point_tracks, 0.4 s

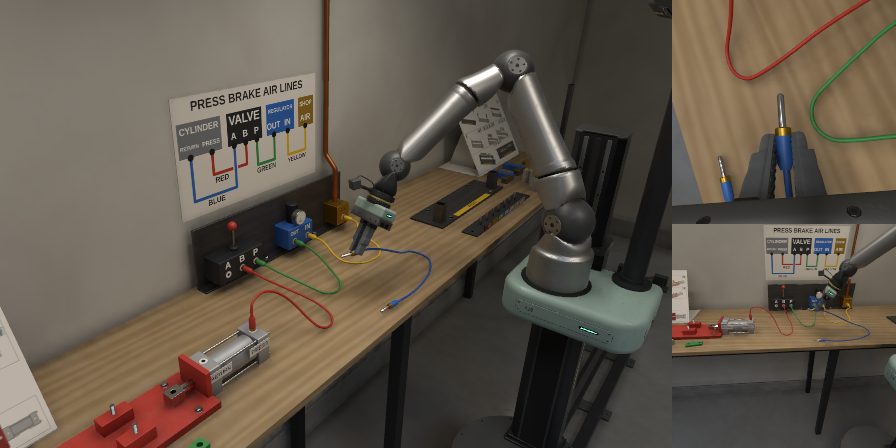R 53 61 1344, -41 91 7, -54 -31 78, 12. Camera 1598, 2 -91 -42
0: (376.4, 203.4, 1.335)
1: (360.1, 249.8, 1.331)
2: (352.6, 245.4, 1.357)

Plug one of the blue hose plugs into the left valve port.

0: (349.9, 203.3, 1.301)
1: (326.2, 246.9, 1.315)
2: (325.0, 244.1, 1.333)
